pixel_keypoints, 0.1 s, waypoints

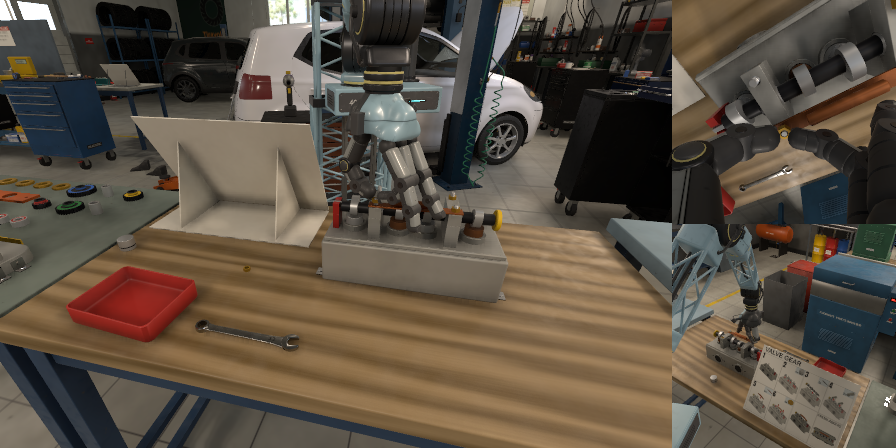R 71 -45 575, 0 89 46, 72 32 -62, 7, tips 0 -16 158, 30 104 173, 0 14 160, -30 96 176. Base. Camera 394, 0 -88 -47

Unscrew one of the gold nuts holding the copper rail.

R543358500534456509544466492t500497500i500503499m500503500r500501499 B501500500
